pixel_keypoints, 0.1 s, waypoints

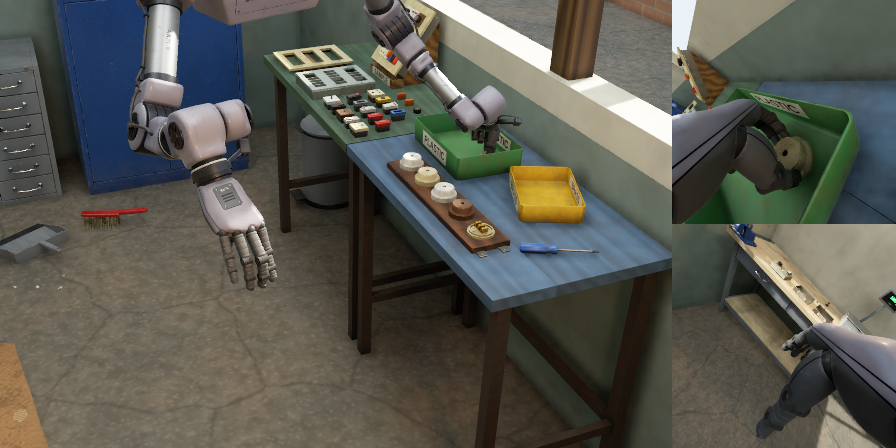R -144 59 1353, 0 86 50, 62 40 -68, 96, tips 15 -12 123, 26 105 124, 5 106 125, -16 106 122, -40 102 103. L 430 -194 2376, 0 86 50, -20 49 -85, 44, tips 15 -17 124, 23 -76 125, 5 -76 125, -12 -43 55, -28 -41 51. Base. Camera 1820, 0 -86 -50

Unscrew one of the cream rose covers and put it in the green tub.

R406455500 L655337500650401502651390498t500498500i500501500m500501500r500500500l500500500 B500500500
